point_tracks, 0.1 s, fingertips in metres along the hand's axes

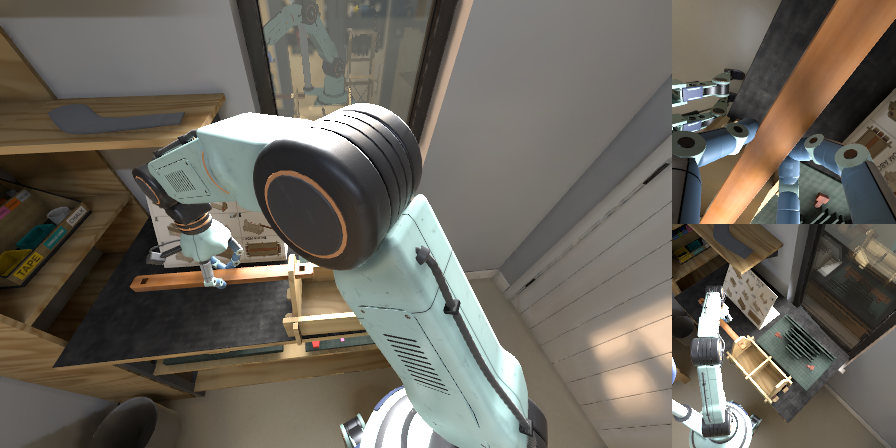R -265 113 557, 4 74 67, -12 -66 74, 21, tips 0 -32 147, 4 10 142, -8 10 141. Base. Camera 696, 0 -70 -72
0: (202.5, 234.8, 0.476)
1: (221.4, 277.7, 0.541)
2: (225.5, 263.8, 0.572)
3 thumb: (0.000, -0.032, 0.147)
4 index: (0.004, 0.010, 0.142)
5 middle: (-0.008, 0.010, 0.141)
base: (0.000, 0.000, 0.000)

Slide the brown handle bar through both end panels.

0: (210.0, 234.0, 0.477)
1: (232.5, 274.0, 0.548)
2: (234.8, 265.3, 0.567)
3 thumb: (0.000, -0.005, 0.135)
4 index: (-0.008, -0.012, 0.128)
5 middle: (0.004, -0.003, 0.131)
